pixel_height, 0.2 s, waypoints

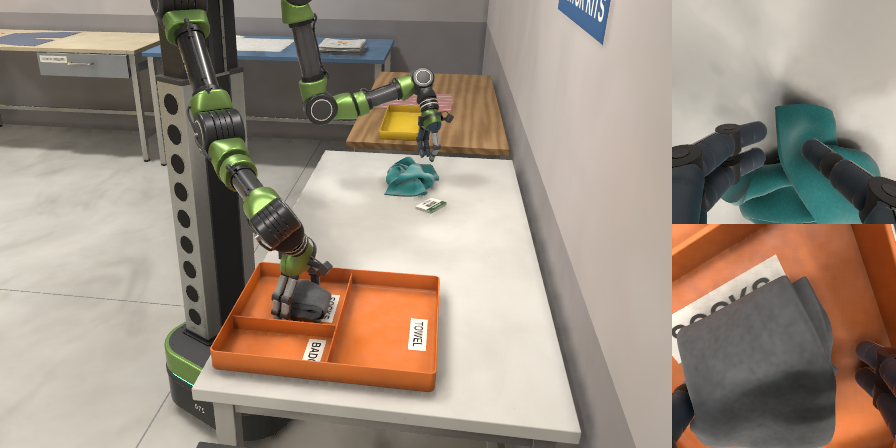R -80 741 1162, 0 100 0, -52 0 -85, 110, tips 0 -64 145, 12 63 146, -12 64 146. L 304 686 1983, 0 100 0, 34 0 -94, 27, tips 0 23 146, 12 -22 147, -12 -22 146. Base. Camera 762, 0 43 90, 100 0 0

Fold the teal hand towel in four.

R298297038494500499499t500500500m500500500 L428154076500500500499t500500500i500500500m500501500
